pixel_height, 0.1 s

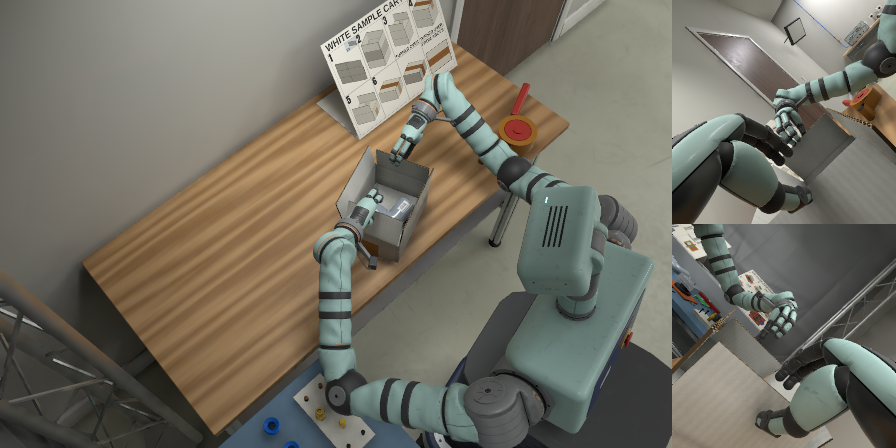R 119 1251 892, -35 82 -45, -50 -57 -65, 35, tips 13 15 105, 17 63 105, 4 63 105. L 47 1227 733, 25 81 52, -35 58 -73, 35, tips 13 -16 105, 18 -63 106, 4 -64 106. Base. Camera 1419, -3 87 49, 100 4 0

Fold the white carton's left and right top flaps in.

R400159167t500500500i500500500m500500500 L374212168500500500501t500499500i500500500m500499500 B500500500
